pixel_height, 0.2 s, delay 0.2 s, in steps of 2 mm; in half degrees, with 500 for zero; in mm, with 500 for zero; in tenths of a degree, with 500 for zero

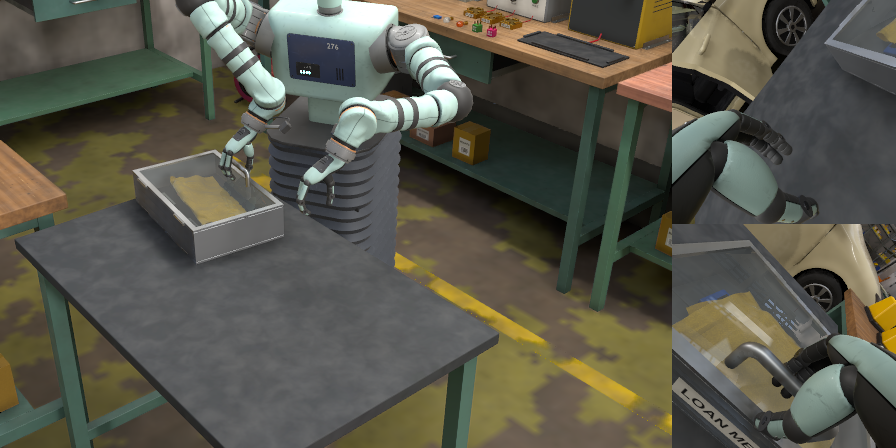R -227 947 1880, 0 100 -1, -84 -1 -55, 26, tips 13 18 105, 18 57 105, 3 55 104. L -31 882 1608, 3 100 2, 83 -4 55, 45, tips 12 -10 105, 18 -68 105, 3 -68 105. Base. Camera 1865, 0 50 87, 100 -1 0

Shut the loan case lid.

R235159477501500500543t500481500i500523501m500525501 L316205491t500500500i500500500m500500500 B500500500
